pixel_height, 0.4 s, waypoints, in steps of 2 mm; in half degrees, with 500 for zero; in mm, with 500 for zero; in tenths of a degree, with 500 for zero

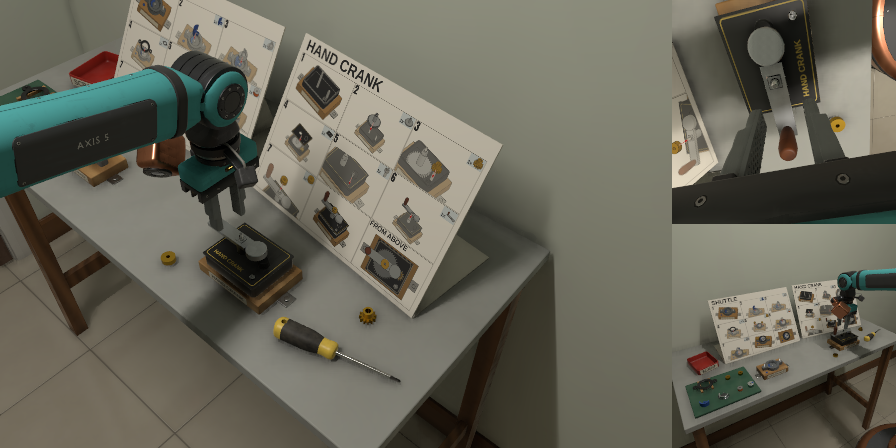R -167 680 704, 0 100 -1, -65 0 -76, 35. Base. Camera 1602, 0 71 71, 100 0 0

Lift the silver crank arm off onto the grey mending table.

R232230441500501499500 B500500500
